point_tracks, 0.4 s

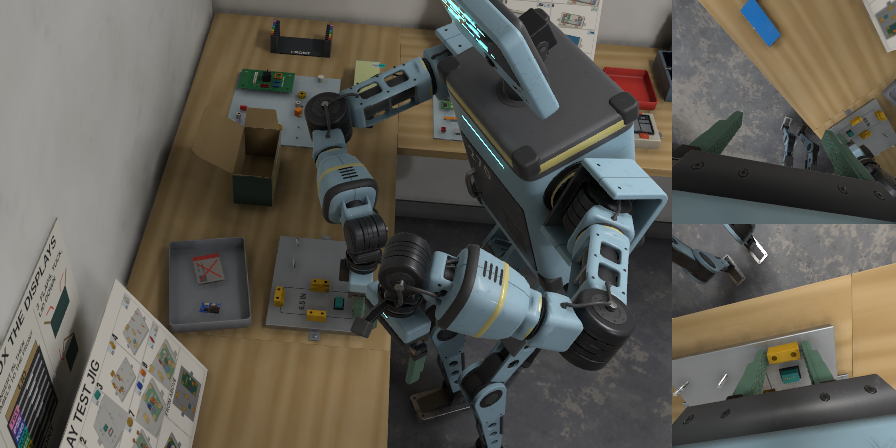R 48 165 1812, -5 70 71, -7 71 -70, 47. L 90 205 1388, -5 70 71, -53 -62 58, 110. Base. Camera 1430, 5 -70 -71
0: (361.2, 262.7, 1.727)
1: (358.0, 288.3, 1.836)
2: (356.4, 312.5, 1.788)
10: (397.6, 301.8, 1.302)
11: (368.3, 320.9, 1.425)
12: (413.4, 377.2, 1.350)
base: (0.000, 0.000, 0.000)

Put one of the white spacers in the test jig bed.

0: (362.8, 247.5, 1.695)
1: (360.2, 274.6, 1.803)
2: (357.2, 298.7, 1.756)
